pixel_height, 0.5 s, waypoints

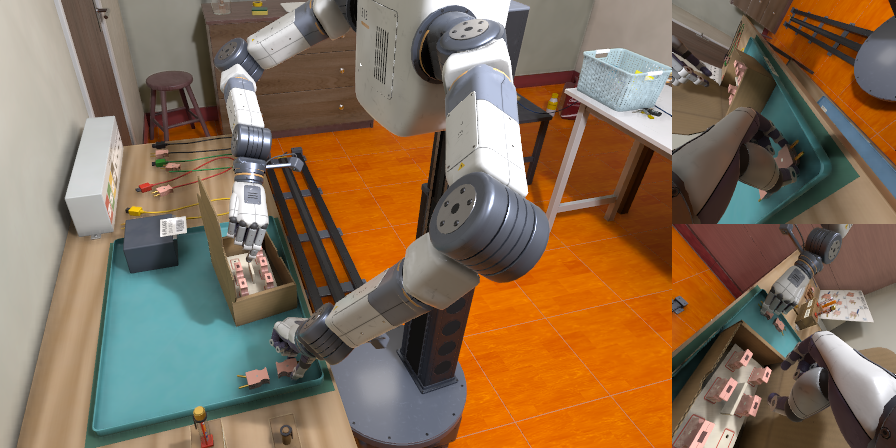R -178 661 812, -27 95 -14, 31 -5 -95, 22, tips 15 21 124, 15 73 125, 7 43 75, -10 40 66, -21 39 59. L -73 772 606, -31 95 -7, 23 0 -97, 15, tips 15 -26 125, 15 -69 126, 6 -44 74, -10 -40 66, -21 -39 59. Base. Camera 792, 1 59 81, 100 -1 0

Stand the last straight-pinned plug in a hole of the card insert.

R265252151505509479499t500500500i500500500m500501499r500500500l500500500 L292356037501502510485t501485496i502515496m500500494r500500494l500500497 B500500500
